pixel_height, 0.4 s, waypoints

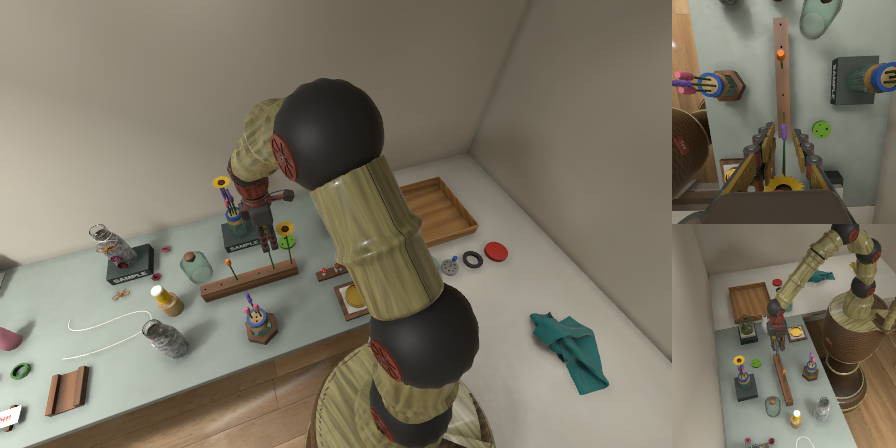R -194 731 514, 0 100 0, -35 0 94, 28. Camera 938, 0 79 62, 100 0 0

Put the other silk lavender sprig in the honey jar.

R267240208500500500481
